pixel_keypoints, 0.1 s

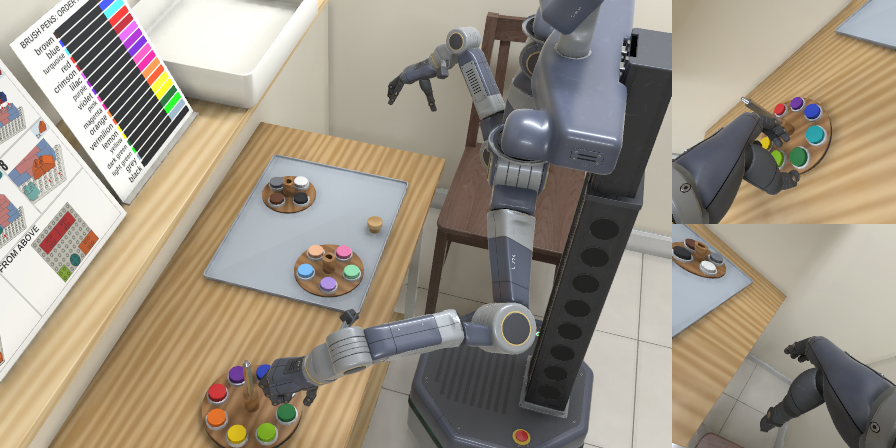R 208 -327 2115, 0 72 70, -95 -22 22, 96, tips 15 -12 123, 21 106 124, 4 106 125, -13 107 122, -28 104 102. L -84 328 1486, -1 72 69, 95 21 -21, 46, tips 15 -17 124, 24 -77 125, 6 -77 126, -10 -41 64, -22 -40 57. Base. Camera 1357, 0 -72 -70

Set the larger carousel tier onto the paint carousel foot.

R578263500595325500554314500 L463665526481731522449712528t500500500i500500500m500500500r500500501l500500500
